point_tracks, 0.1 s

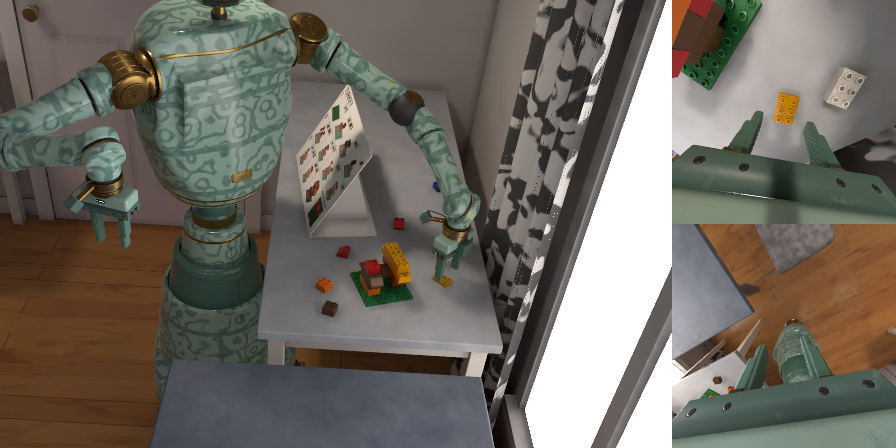R -453 28 1505, -7 80 60, -96 -23 18, 45. L 288 119 1917, -7 79 60, 70 -39 60, 57. Base. Camera 1265, 7 -80 -60
0: (105.3, 187.9, 1.433)
1: (126.6, 240.4, 1.499)
2: (97.5, 233.0, 1.511)
10: (454.0, 232.5, 1.845)
11: (455.2, 262.7, 1.940)
12: (436.8, 275.4, 1.894)
base: (0.000, 0.000, 0.000)

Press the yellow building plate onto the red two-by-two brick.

0: (105.2, 187.8, 1.433)
1: (126.5, 240.3, 1.499)
2: (97.5, 232.9, 1.511)
10: (454.1, 232.3, 1.845)
11: (455.3, 262.5, 1.940)
12: (437.0, 275.2, 1.894)
